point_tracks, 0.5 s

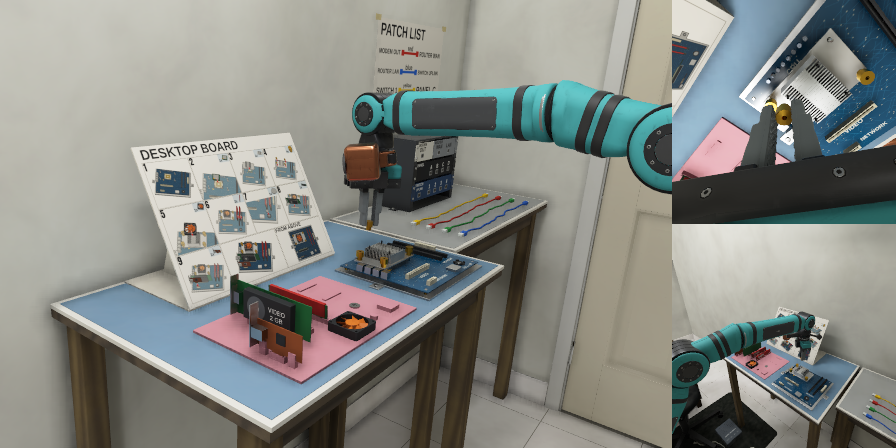R 71 -9 1189, -6 96 27, 95 -2 31, 15. Base. Camera 1225, 6 -96 -28
0: (372.8, 163.2, 1.156)
1: (360.4, 218.9, 1.183)
2: (375.8, 218.5, 1.194)
base: (0.000, 0.000, 0.000)

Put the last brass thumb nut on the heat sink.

0: (389.6, 178.7, 1.230)
1: (381.2, 230.9, 1.258)
2: (388.6, 230.2, 1.267)
